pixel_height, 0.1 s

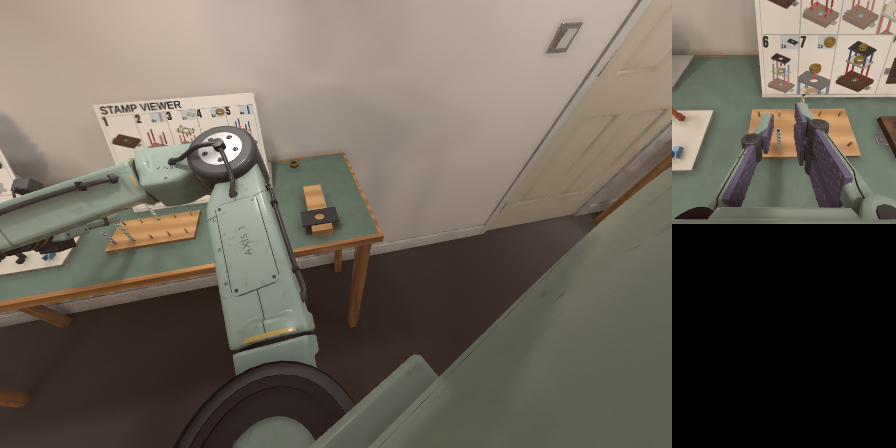R -536 381 378, -17 56 81, 98 0 20, 24. Base. Camera 514, 0 74 68, 100 0 0

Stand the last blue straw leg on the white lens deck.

R093226098500499501500 B500500500
